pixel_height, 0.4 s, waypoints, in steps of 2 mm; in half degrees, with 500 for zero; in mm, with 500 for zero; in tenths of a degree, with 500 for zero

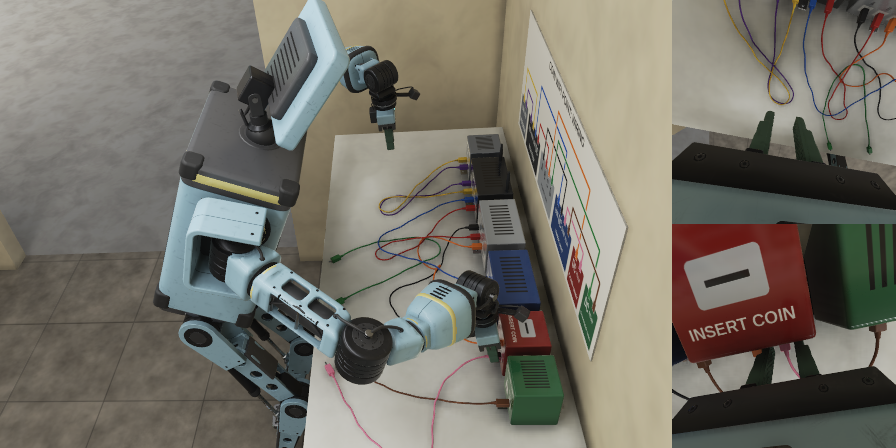R 250 1206 922, 22 97 -2, -6 -1 -100, 28. L 60 1018 1534, 8 100 -1, -5 0 -100, 28. Base. Camera 2042, -6 65 76, 100 9 0

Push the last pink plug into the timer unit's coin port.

R468343437500474497500 L389141512 B500500500
